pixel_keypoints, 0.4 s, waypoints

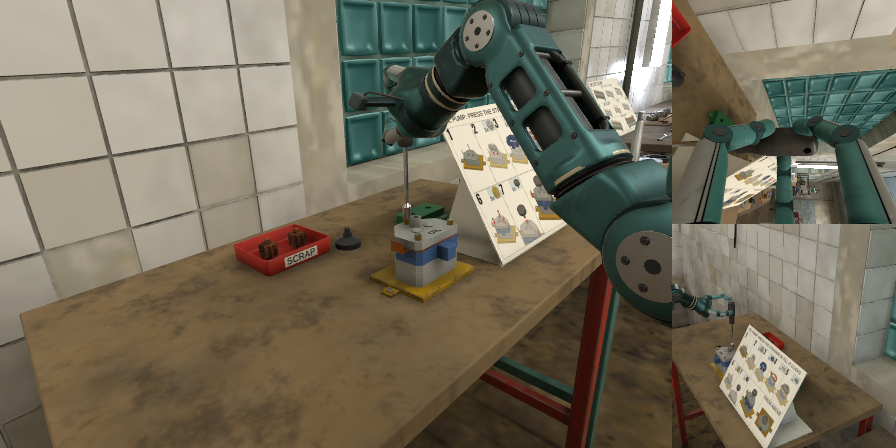R 101 -188 654, -15 -23 96, 49 -86 -13, 31, tips 0 -21 150, 18 10 150, -26 15 150. Base. Camera 346, -8 -94 -34

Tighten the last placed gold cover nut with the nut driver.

R636308556561337484566307504t498512494i470495483m542484471 B499500500
